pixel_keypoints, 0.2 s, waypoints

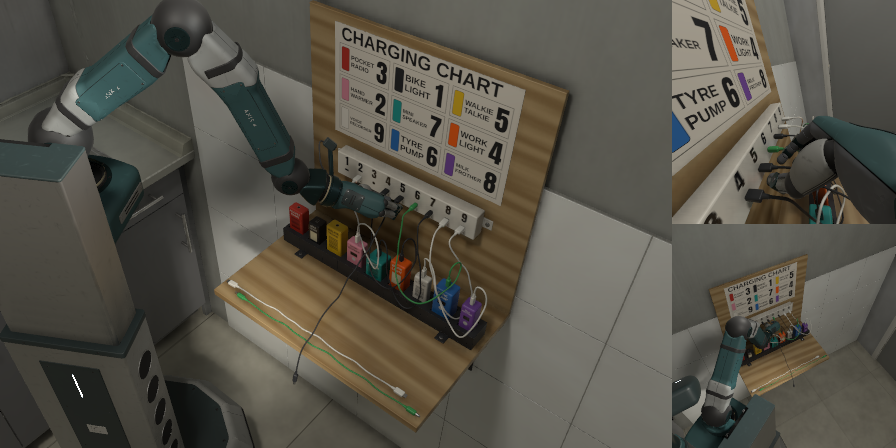R 119 -43 1421, 60 5 80, 68 48 -55, 8, tips 15 31 124, 15 63 126, 7 44 73. Base. Camera 1989, 0 -74 -67

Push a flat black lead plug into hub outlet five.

R521463499551466497557473500t500500500i500500500m500499501 B500500500
